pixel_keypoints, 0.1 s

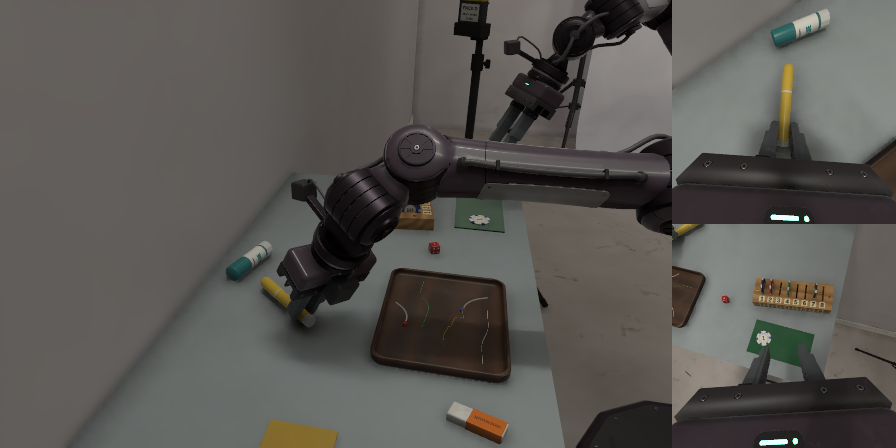R 309 -154 1042, -50 81 33, -13 -44 89, 40. L -45 112 759, -36 63 69, 80 -17 58, 15. Camera 462, 0 -90 -44

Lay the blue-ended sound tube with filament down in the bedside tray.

R703290500 L497545493477618495457623502
